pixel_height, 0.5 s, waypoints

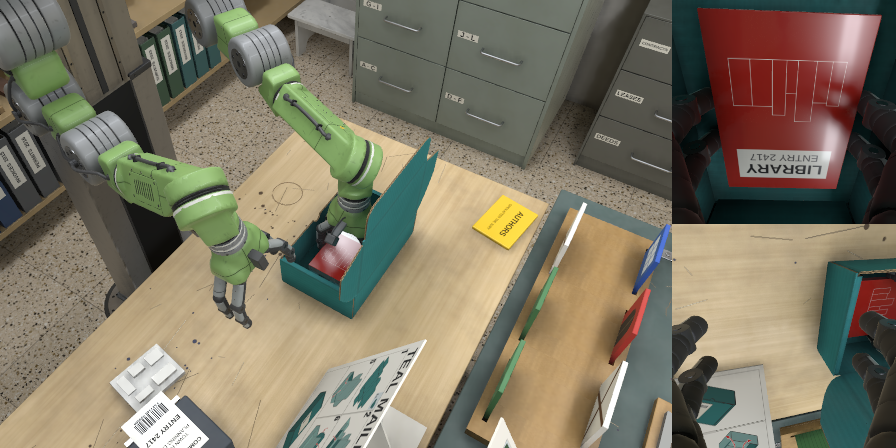R -116 789 520, 20 97 13, 51 -21 84, 114, tips 18 -65 147, 18 65 147, -18 65 147, -18 -65 147. L 42 916 684, 0 100 0, -85 0 53, 101, tips 19 60 148, 18 -57 147, -18 -57 147, -18 59 146. Base. Camera 934, 1 77 64, 100 -1 0

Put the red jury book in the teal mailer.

R260283145500500500499t500500500i500500500m500500500r500500500 L350250015500500500514t500507500i500493500m500494500r500506500 B500500500
